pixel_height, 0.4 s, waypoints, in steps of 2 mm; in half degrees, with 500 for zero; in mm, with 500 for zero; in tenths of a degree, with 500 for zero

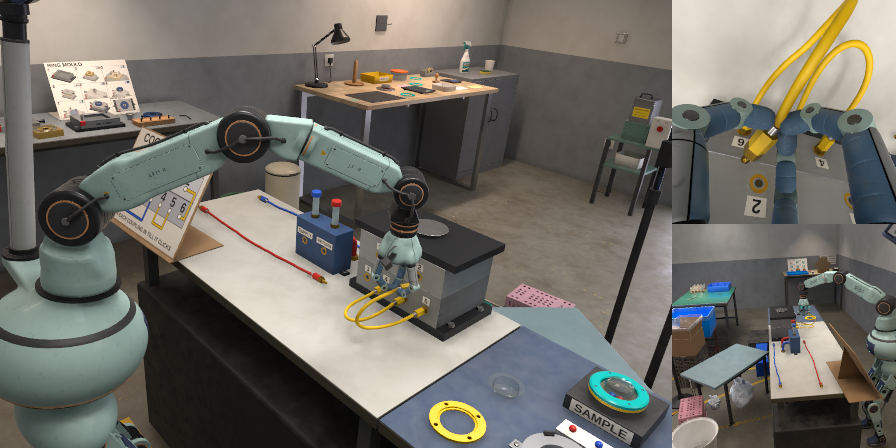R 175 638 1092, -1 100 3, -57 -3 82, 3, tips 0 -17 133, 4 2 132, -5 5 133. Base. Camera 1612, 3 40 91, 100 -7 0

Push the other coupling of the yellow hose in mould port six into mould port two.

R395287486499477495514t500521485i477488474m524484473 B500500500
